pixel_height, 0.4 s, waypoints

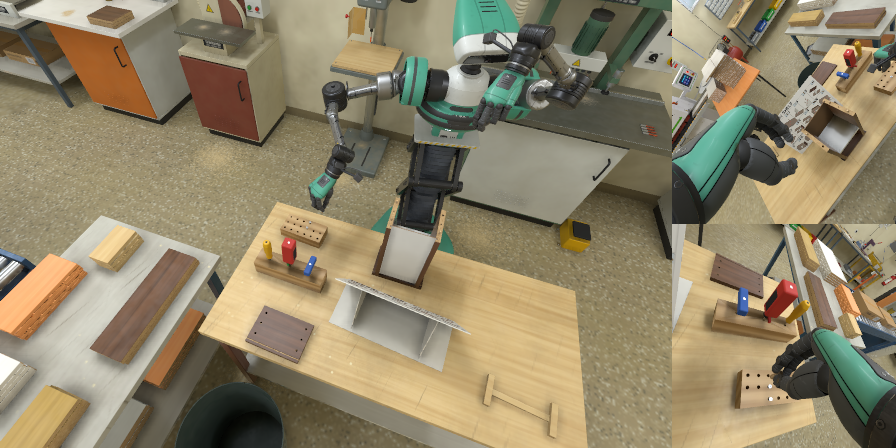R -21 989 826, 0 100 0, -76 0 -65, 0, tips 15 40 125, 24 53 125, 7 52 126, -10 41 62, -21 39 56. L 422 565 784, 6 100 0, 66 -4 75, 22, tips 15 -28 124, 24 -66 126, 7 -65 125, -10 -40 66, -21 -39 59. Base. Camera 1209, 2 80 60, 100 -3 0

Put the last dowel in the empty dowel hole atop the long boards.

R332182362500481500501t500504499i499497499m500498499r500500500l500500500 L483122644t500500500i500499500l499500500 B500500500
